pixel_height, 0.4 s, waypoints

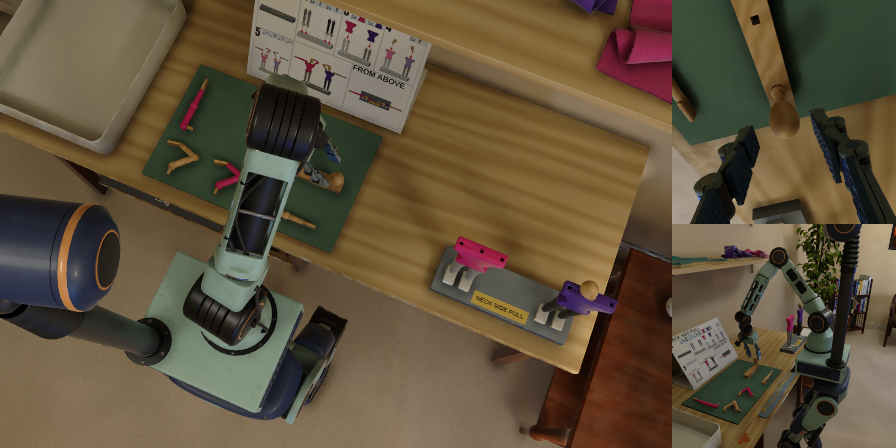R -18 1368 512, 35 93 -15, 40 0 92, 52. Base. Camera 1481, 0 96 27, 100 0 0

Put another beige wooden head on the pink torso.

R334176074500501500460 B500500500
